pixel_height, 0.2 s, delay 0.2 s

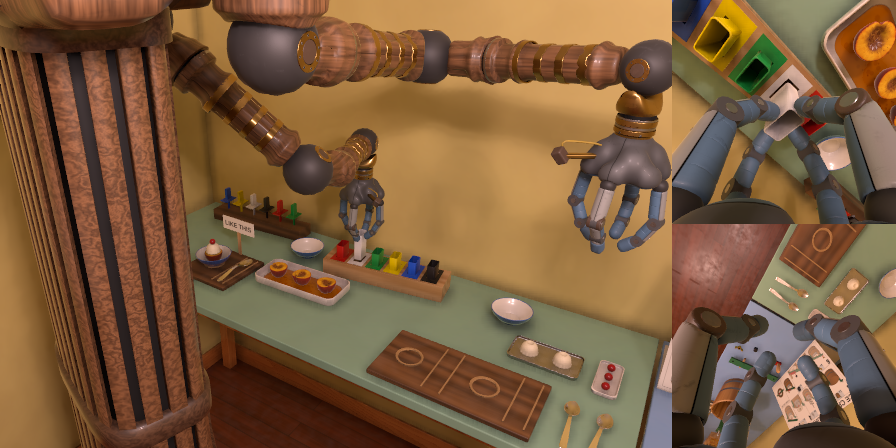R 471 428 856, 0 100 0, 72 0 70, 55, tips 0 -37 179, 27 0 179, 0 37 179, -27 0 179. L 83 755 1520, 0 100 0, -42 0 -91, 40, tips 0 29 178, 20 0 178, 0 -30 179, -20 0 178. Base. Camera 898, 0 43 90, 100 -1 0

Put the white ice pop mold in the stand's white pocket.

R607235470500500500499i499500500m500500500r500500500 L360234134500500500485t500486493i486499493m500520490r514500493 B500500500
